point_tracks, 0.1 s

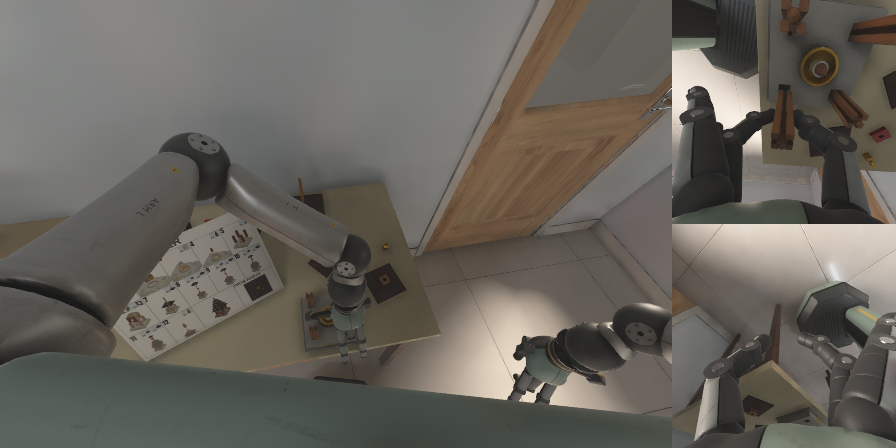R 437 341 659, -1 57 82, -37 76 -53, 30, tips 0 -25 145, 23 101 131, 0 23 146, -23 100 131. L 29 255 718, 4 58 81, -17 -80 58, 13, tips 0 16 144, 23 -87 141, 0 -15 146, -23 -83 143. Base. Camera 849, 0 -57 -82
0: (550.4, 356.8, 0.560)
1: (518.1, 355.0, 0.672)
2: (517.9, 376.5, 0.645)
3: (0.000, -0.025, 0.145)
4: (0.023, 0.101, 0.131)
5: (0.000, 0.023, 0.146)
6: (-0.023, 0.100, 0.131)
10: (346.2, 305.3, 0.621)
11: (345.1, 314.7, 0.728)
12: (347.6, 327.3, 0.709)
13: (0.000, 0.016, 0.144)
14: (0.023, -0.087, 0.141)
15: (0.000, -0.015, 0.146)
16: (-0.023, -0.083, 0.143)
base: (0.000, 0.000, 0.000)

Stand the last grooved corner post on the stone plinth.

0: (550.4, 356.7, 0.560)
1: (518.2, 355.0, 0.672)
2: (517.9, 376.4, 0.646)
3: (0.000, -0.024, 0.145)
4: (0.023, 0.103, 0.129)
6: (-0.023, 0.103, 0.128)
10: (345.7, 307.3, 0.631)
11: (345.2, 318.8, 0.734)
12: (346.7, 326.6, 0.723)
13: (0.000, -0.003, 0.135)
14: (0.023, -0.088, 0.140)
15: (0.000, 0.014, 0.131)
16: (-0.023, -0.082, 0.144)
